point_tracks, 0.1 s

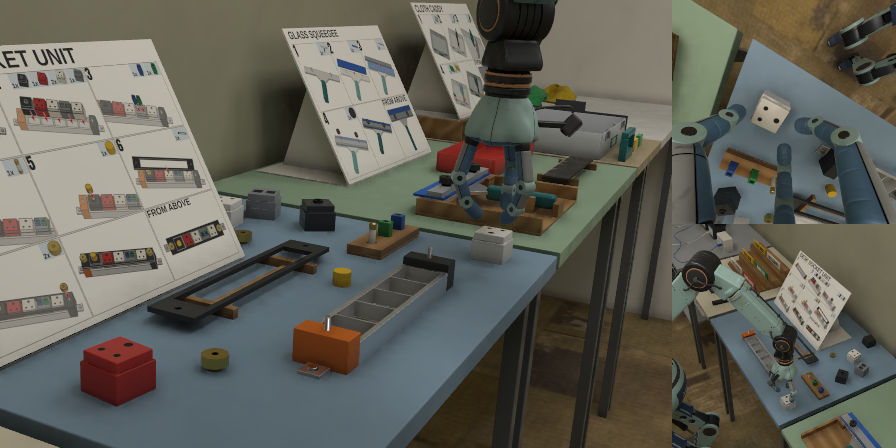R 208 -20 1144, -5 96 26, -46 21 -86, 51, tips 0 -56 147, 20 11 147, -20 12 147. Base. Camera 1145, 6 -96 -26
0: (502.9, 117.0, 1.112)
1: (501.2, 202.7, 1.174)
2: (485.0, 213.3, 1.113)
3: (0.000, -0.056, 0.147)
4: (0.020, 0.011, 0.147)
5: (-0.020, 0.012, 0.147)
base: (0.000, 0.000, 0.000)

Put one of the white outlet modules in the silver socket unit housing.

0: (497.9, 133.1, 1.121)
1: (496.5, 217.3, 1.184)
2: (479.8, 228.7, 1.122)
